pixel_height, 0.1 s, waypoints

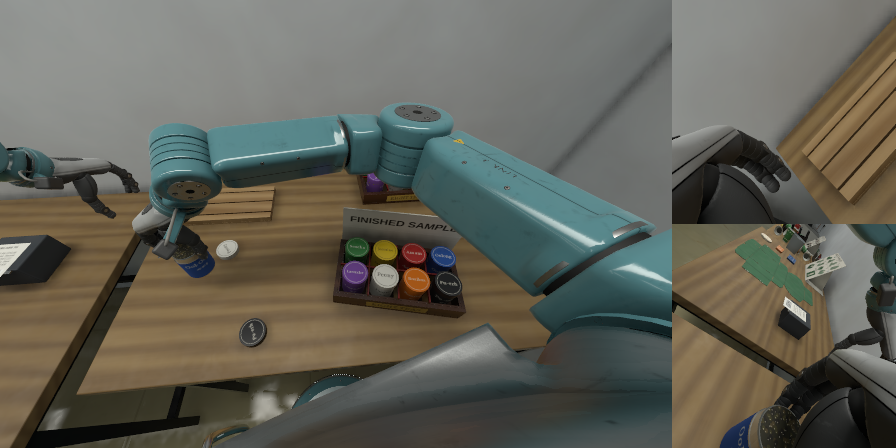R -277 354 220, 0 100 0, -98 0 20, 46, tips 15 15 124, 21 76 125, 4 76 125. L -500 372 368, 0 100 0, -4 0 -100, 65, tips 15 -7 125, 22 -87 125, 4 -86 125. Base. Head -20 51. Camera 516, 0 78 62, 100 0 0

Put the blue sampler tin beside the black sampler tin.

R195239175500510500486t500509499i500495499m500497499 L120199144501500500501t500500500m499499500 B500499500 E501500
